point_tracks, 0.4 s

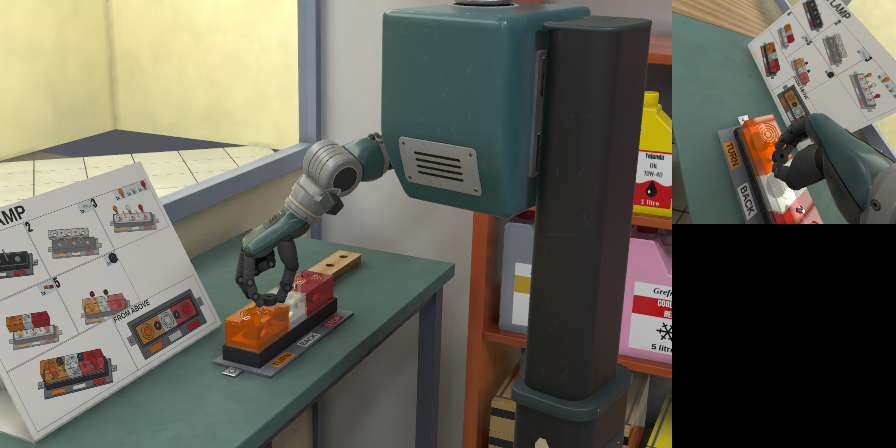R -104 112 1452, 1 95 30, -98 6 -16, 17, tips 15 30 124, 24 63 126, 6 63 125, -10 42 56, -22 41 51. Base. Camera 636, 0 -95 -30
0: (266.0, 221.2, 1.416)
1: (280.3, 294.0, 1.455)
2: (256.3, 295.8, 1.449)
3: (0.015, 0.030, 0.124)
4: (0.024, 0.063, 0.126)
5: (0.006, 0.063, 0.125)
6: (-0.010, 0.042, 0.056)
7: (-0.022, 0.041, 0.051)
base: (0.000, 0.000, 0.000)

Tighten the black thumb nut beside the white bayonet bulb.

0: (265.4, 221.7, 1.416)
1: (273.1, 296.9, 1.446)
2: (262.8, 293.5, 1.460)
3: (0.018, 0.049, 0.118)
4: (0.022, 0.052, 0.122)
5: (0.006, 0.054, 0.121)
6: (-0.010, 0.043, 0.056)
7: (-0.021, 0.041, 0.051)
